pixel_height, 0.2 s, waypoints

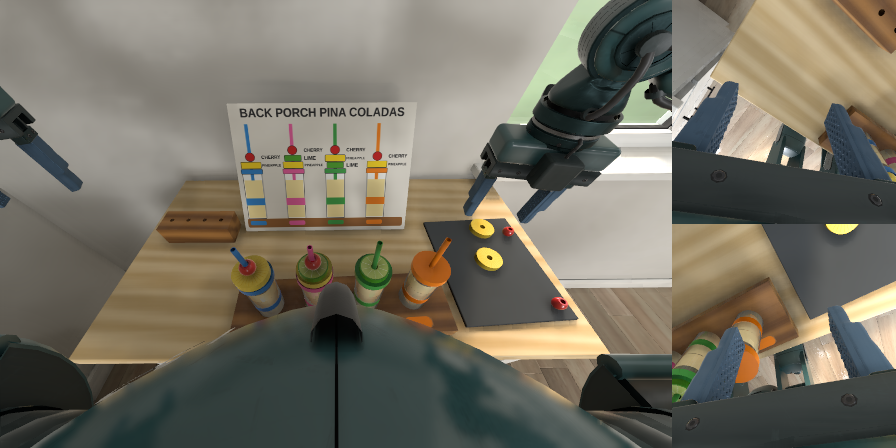R 248 249 237, 0 100 0, 98 0 -19, 69. L -412 202 233, 0 100 -1, 91 0 42, 71. Base. Head 0 50. Camera 471, 0 77 64, 100 0 0

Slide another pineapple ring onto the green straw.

R512213196500502500500 L032188269 B500500500
